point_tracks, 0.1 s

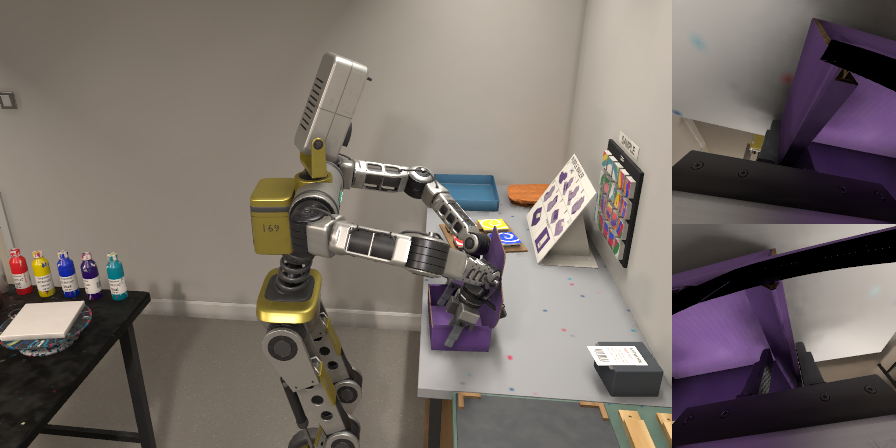R 301 302 1613, -35 84 40, -8 40 -91, 33. L 315 227 1811, -41 82 40, -10 40 -91, 13. Base. Camera 961, -3 -92 -40
0: (468.0, 300.9, 1.564)
1: (447.2, 331.1, 1.637)
2: (449.0, 342.5, 1.589)
10: (460.4, 267.4, 1.763)
11: (440.9, 301.8, 1.796)
12: (440.2, 296.3, 1.826)
base: (0.000, 0.000, 0.000)

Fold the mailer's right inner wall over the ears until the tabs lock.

0: (468.7, 304.3, 1.566)
1: (443.2, 332.4, 1.636)
2: (445.0, 343.7, 1.589)
10: (460.8, 271.2, 1.770)
11: (439.3, 304.5, 1.802)
12: (438.6, 299.0, 1.831)
